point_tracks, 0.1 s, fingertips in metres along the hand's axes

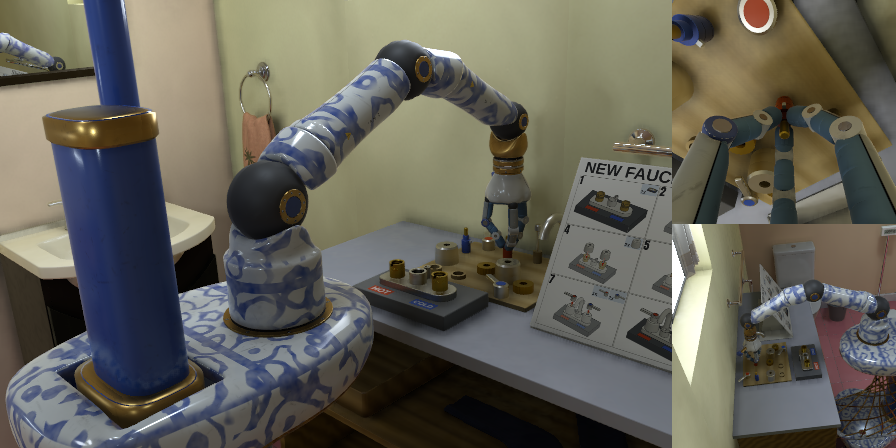R 353 37 1426, 7 95 30, 88 9 -47, 7, tips 0 -11 147, 10 6 146, -10 6 147. Base. Camera 539, -7 -95 -30
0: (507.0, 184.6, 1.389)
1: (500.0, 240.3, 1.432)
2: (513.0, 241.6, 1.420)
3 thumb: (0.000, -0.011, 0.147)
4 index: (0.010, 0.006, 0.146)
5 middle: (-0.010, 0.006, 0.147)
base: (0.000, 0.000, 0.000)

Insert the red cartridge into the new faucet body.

0: (507.0, 184.1, 1.389)
1: (499.5, 239.8, 1.433)
2: (513.4, 241.2, 1.419)
3 thumb: (0.000, 0.007, 0.135)
4 index: (-0.012, -0.007, 0.130)
5 middle: (0.013, -0.008, 0.129)
